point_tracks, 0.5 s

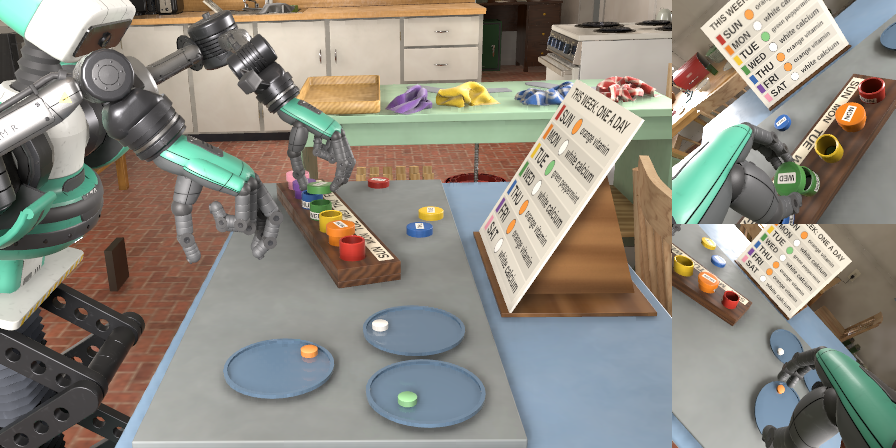R -121 26 826, 3 94 34, 97 -10 20, 55, tips 15 11 124, 24 82 125, 7 82 125, -10 40 66, -21 39 60. L -26 -67 1205, 2 96 28, -99 -1 13, 34, tips 15 -22 124, 24 -70 125, 5 -71 125, -10 -42 56, -22 -42 51. Base. Camera 434, -3 -94 -33
0: (215.9, 139.5, 0.785)
1: (190.5, 250.0, 0.818)
2: (259.1, 242.5, 0.833)
3: (0.015, 0.011, 0.124)
4: (0.024, 0.082, 0.125)
5: (0.007, 0.082, 0.125)
6: (-0.010, 0.040, 0.066)
7: (-0.021, 0.039, 0.060)
10: (316.7, 106.5, 1.172)
11: (302.3, 181.4, 1.209)
12: (335.8, 181.5, 1.202)
13: (0.015, -0.022, 0.124)
14: (0.024, -0.070, 0.125)
15: (0.005, -0.071, 0.125)
16: (-0.010, -0.042, 0.056)
17: (-0.022, -0.042, 0.051)
base: (0.000, 0.000, 0.000)

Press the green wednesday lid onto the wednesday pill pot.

0: (216.3, 139.2, 0.786)
1: (190.9, 249.7, 0.819)
2: (259.3, 242.2, 0.834)
4: (0.023, 0.082, 0.125)
5: (0.006, 0.082, 0.125)
10: (317.9, 117.0, 1.187)
11: (307.0, 192.4, 1.208)
12: (331.3, 192.4, 1.203)
13: (0.018, -0.052, 0.115)
14: (0.022, -0.055, 0.121)
15: (0.005, -0.056, 0.120)
17: (-0.021, -0.041, 0.051)
